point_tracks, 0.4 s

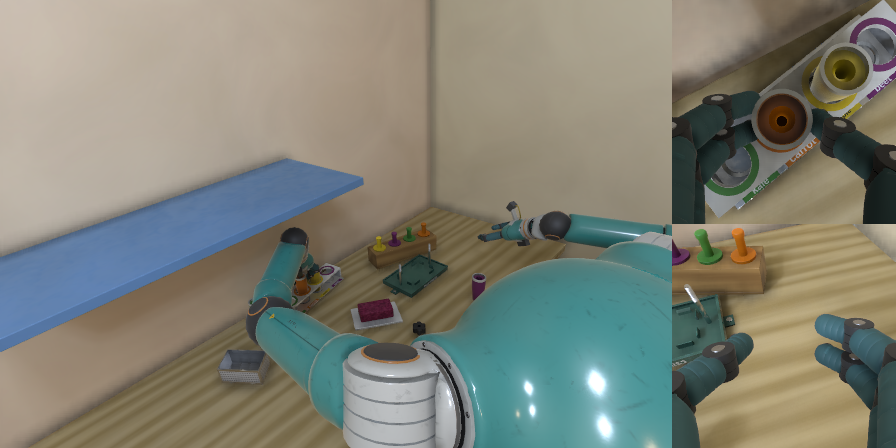R 483 31 1137, -30 11 95, 90 -29 32, 43, tips 0 -30 145, 12 29 147, -12 30 147. L -111 167 1135, -2 52 85, 98 -17 12, 30, tips 0 24 145, 12 -23 146, -12 -24 147. Base. Camera 745, -12 -88 -45
0: (518.9, 229.1, 1.023)
1: (481.3, 235.9, 1.127)
2: (496.5, 229.9, 1.147)
3: (0.000, -0.030, 0.145)
4: (0.012, 0.029, 0.147)
5: (-0.012, 0.030, 0.147)
10: (296.8, 259.5, 1.033)
11: (307.5, 274.8, 1.138)
12: (291.7, 277.8, 1.132)
13: (0.000, 0.024, 0.145)
14: (0.012, -0.023, 0.146)
15: (-0.012, -0.024, 0.147)
base: (0.000, 0.000, 0.000)

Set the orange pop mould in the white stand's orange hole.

0: (519.0, 229.1, 1.023)
1: (481.3, 235.9, 1.127)
2: (496.6, 229.9, 1.147)
3: (0.000, -0.031, 0.145)
10: (297.6, 264.3, 1.039)
11: (305.8, 279.4, 1.144)
12: (294.8, 281.5, 1.140)
13: (0.000, 0.010, 0.140)
14: (0.012, -0.013, 0.143)
15: (-0.012, -0.012, 0.143)
